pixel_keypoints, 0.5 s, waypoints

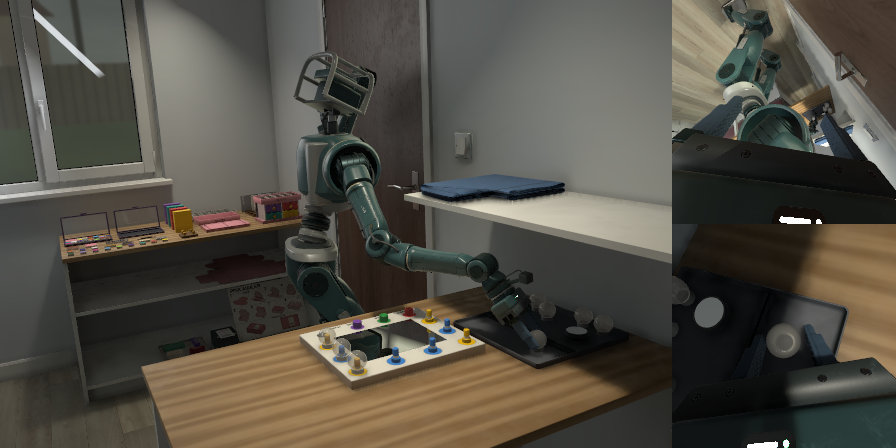R 475 272 1395, 56 80 -21, -56 19 -81, 54. L 9 -311 2399, 27 89 -36, 86 -39 -32, 110. Base. Camera 618, -6 -98 -21

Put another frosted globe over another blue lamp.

R667608500702665493696676507 L493348500 B500500500
